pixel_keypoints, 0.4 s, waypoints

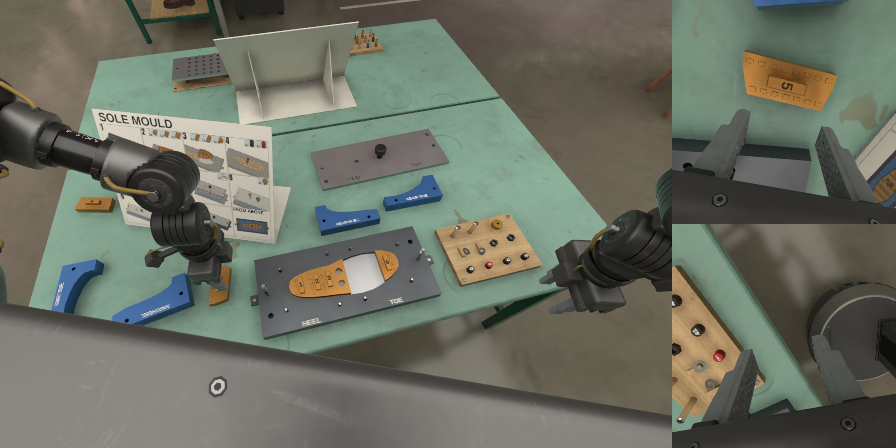R 418 136 584, 0 52 85, -6 85 -52, 48. L -256 109 684, 0 52 85, -11 -85 52, 58. Base. Head 9 59. Camera 1517, 0 -52 -85

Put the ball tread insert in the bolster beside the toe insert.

R760567501710579501721630501 L357541495380552496376601495 B500500500 E500500
